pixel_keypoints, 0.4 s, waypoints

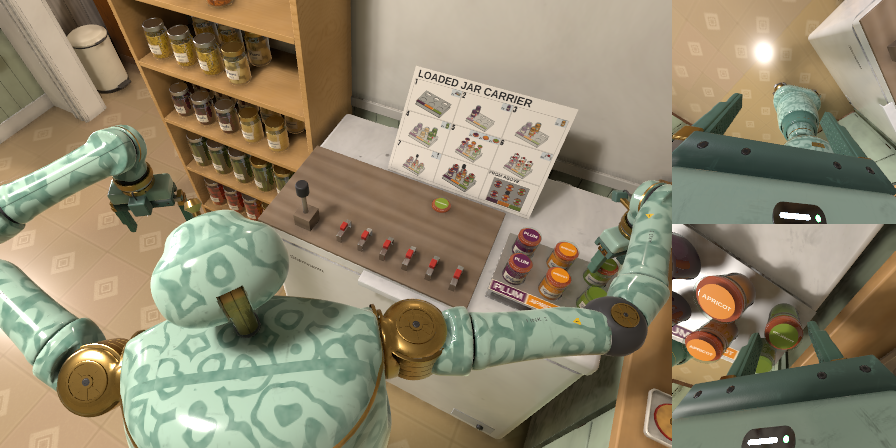R 612 87 982, 4 60 80, 96 -25 13, 64. L -368 -4 920, 4 60 80, 99 -11 3, 110. Base. Camera 968, -4 -60 -80

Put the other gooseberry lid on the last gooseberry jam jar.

R799501487755557488787543488 L304439500356491500295501500 B500500500
